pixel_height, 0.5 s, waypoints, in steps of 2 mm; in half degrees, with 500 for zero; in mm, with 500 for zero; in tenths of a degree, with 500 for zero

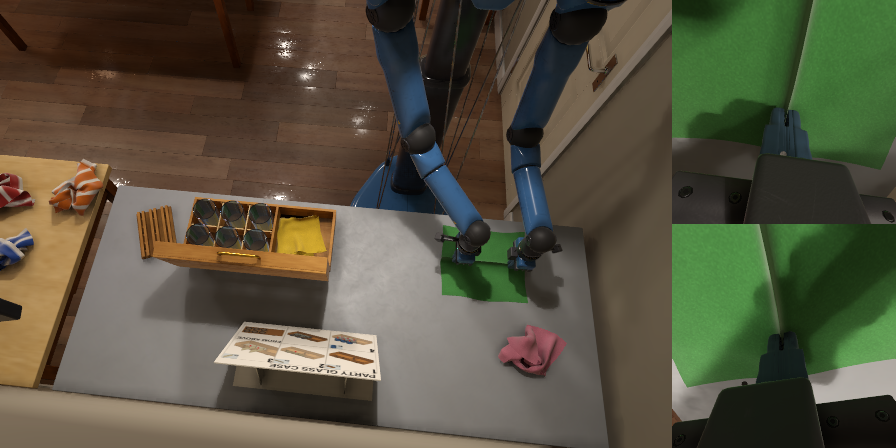R 401 1410 471, 0 100 0, -9 0 -100, 2. L 582 1410 451, 1 100 0, 10 0 99, 2. Base. Camera 2255, 0 92 39, 100 0 0

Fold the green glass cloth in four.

R457254440500501500498 L515260441500500501498 B500500500
